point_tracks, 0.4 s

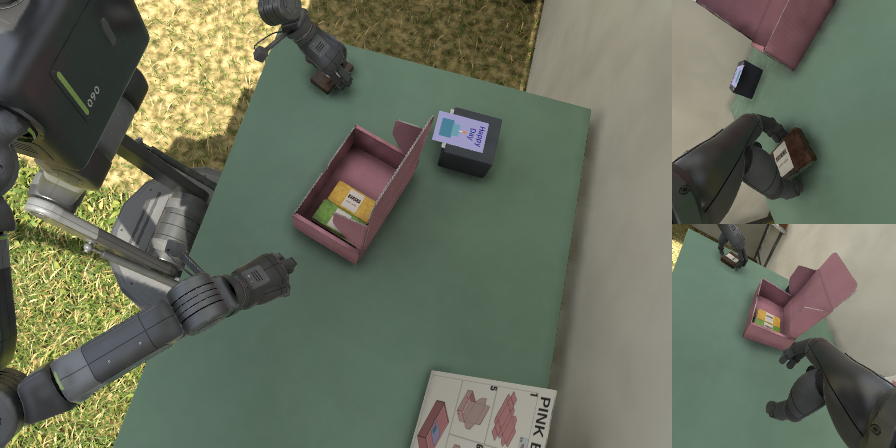R -130 107 998, -3 33 94, 79 -58 22, 60, tips 15 9 125, 24 84 126, 6 84 125, -10 41 66, -21 39 60. L -15 -363 1327, 17 9 98, -76 -62 19, 69, tips 15 -5 124, 23 -89 125, 7 -89 125, -10 -40 66, -21 -39 59. Base. Camera 1153, 3 -33 -94
0: (256.4, 264.9, 0.885)
1: (245.2, 295.2, 0.989)
2: (281.2, 268.6, 1.007)
3: (0.015, 0.009, 0.125)
4: (0.024, 0.084, 0.126)
5: (0.006, 0.084, 0.125)
6: (-0.010, 0.041, 0.066)
7: (-0.021, 0.039, 0.060)
10: (318.9, 53.3, 1.210)
11: (314.9, 62.4, 1.336)
12: (342.9, 83.5, 1.319)
13: (0.015, -0.005, 0.124)
14: (0.023, -0.089, 0.125)
15: (0.007, -0.089, 0.125)
16: (-0.010, -0.040, 0.066)
17: (-0.021, -0.039, 0.059)
base: (0.000, 0.000, 0.000)

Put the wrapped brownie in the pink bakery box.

0: (256.4, 264.9, 0.885)
1: (245.2, 295.2, 0.989)
2: (281.3, 268.5, 1.007)
5: (0.006, 0.085, 0.125)
6: (-0.010, 0.040, 0.065)
10: (319.0, 53.4, 1.210)
11: (317.1, 64.0, 1.335)
12: (340.7, 81.8, 1.321)
13: (0.015, -0.012, 0.124)
14: (0.024, -0.081, 0.125)
15: (0.007, -0.080, 0.125)
